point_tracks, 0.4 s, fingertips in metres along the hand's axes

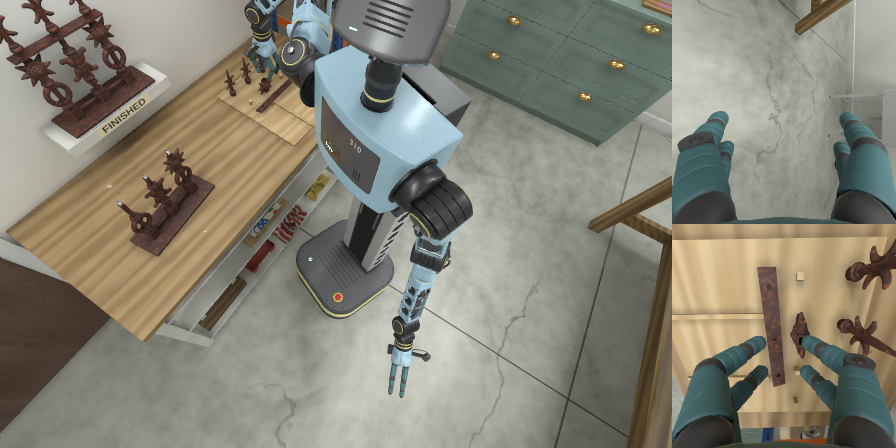R -261 -584 1208, -7 42 90, -81 -55 20, 36, tips 19 -26 131, 19 27 131, -19 26 131, -19 -26 131. L 220 533 1106, -3 94 33, -33 30 -89, 112, tips 19 66 131, 19 -66 131, -19 -66 131, -19 66 131. Base. Camera 1827, 7 -43 -90
0: (261.9, 39.4, 1.099)
1: (272.0, 72.7, 1.202)
2: (260.6, 65.9, 1.213)
3 thumb: (0.019, -0.026, 0.131)
4 index: (0.019, 0.027, 0.131)
5 middle: (-0.019, 0.026, 0.131)
6 ring: (-0.019, -0.026, 0.131)
10: (401.7, 348.2, 1.067)
11: (395.1, 390.9, 1.048)
12: (401.0, 363.1, 1.165)
13 thumb: (0.019, 0.066, 0.131)
14 index: (0.019, -0.066, 0.131)
15 middle: (-0.019, -0.066, 0.131)
16 ring: (-0.019, 0.066, 0.131)
base: (0.000, 0.000, 0.000)

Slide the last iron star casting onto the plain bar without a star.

0: (262.9, 39.0, 1.102)
1: (272.8, 72.3, 1.204)
2: (261.4, 65.6, 1.215)
5 middle: (-0.019, 0.027, 0.130)
10: (402.3, 347.4, 1.067)
11: (395.7, 390.1, 1.047)
12: (401.4, 362.6, 1.165)
base: (-0.002, -0.001, 0.001)
